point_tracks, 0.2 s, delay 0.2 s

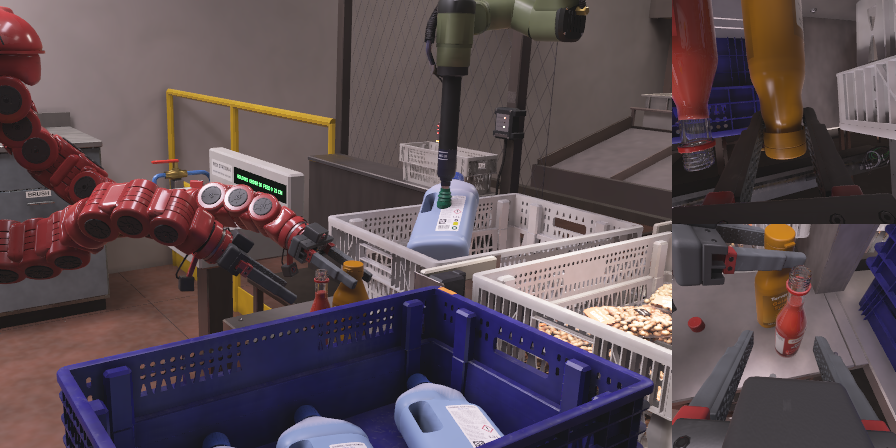R -92 115 1221, 74 54 40, 31 25 -92, 61. L 40 100 1267, 74 50 -45, 60 -19 78, 37. Camera 570, 2 -97 -25
0: (227.9, 252.8, 1.174)
1: (277.3, 281.0, 1.259)
2: (288.4, 296.7, 1.184)
10: (309.0, 244.1, 1.322)
11: (365.7, 273.7, 1.290)
12: (347.5, 281.6, 1.245)

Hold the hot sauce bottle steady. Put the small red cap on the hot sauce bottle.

0: (226.2, 276.5, 1.177)
1: (281.2, 297.0, 1.258)
2: (291.2, 313.6, 1.182)
10: (331.7, 251.2, 1.301)
11: (390.3, 280.5, 1.272)
12: (375.5, 288.3, 1.229)
